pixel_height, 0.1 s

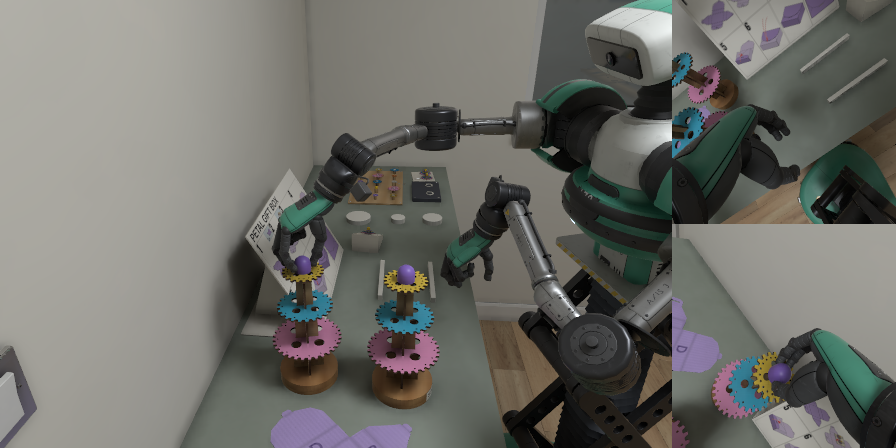R -75 477 809, -1 100 3, -96 0 -27, 23, tips 15 29 124, 24 66 125, 6 66 125, -10 43 56, -22 42 51. L 277 588 914, 32 94 8, 93 -29 -23, 46, tips 15 -16 124, 24 -77 125, 6 -77 125, -10 -40 66, -22 -39 60. Base. Camera 751, -1 44 90, 100 3 0

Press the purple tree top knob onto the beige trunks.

R302259278500500500485t502527490i498487496m500486494r500500500l500500500 L471276164t500500500i500500500m500500500r500500500l500500500 B500500500
